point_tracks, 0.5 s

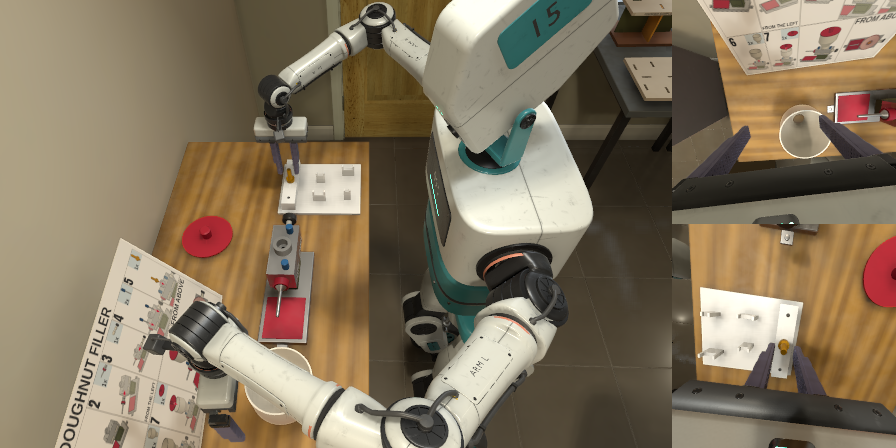R -132 -153 1316, 5 60 80, -100 -1 6, 34. L -165 293 823, 4 60 80, -3 -80 60, 128. Base. Camera 1864, -4 -60 -80
0: (281.5, 135.1, 1.220)
1: (297.1, 167.5, 1.314)
2: (277.7, 167.5, 1.318)
10: (223.7, 367.8, 0.727)
11: (243.1, 351.4, 0.867)
12: (235.3, 438.5, 0.779)
base: (0.000, 0.000, 0.000)

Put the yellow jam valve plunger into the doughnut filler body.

0: (282.3, 138.3, 1.229)
1: (291.4, 170.2, 1.324)
2: (284.2, 170.1, 1.326)
10: (223.6, 367.7, 0.727)
11: (243.0, 351.3, 0.867)
12: (235.2, 438.4, 0.779)
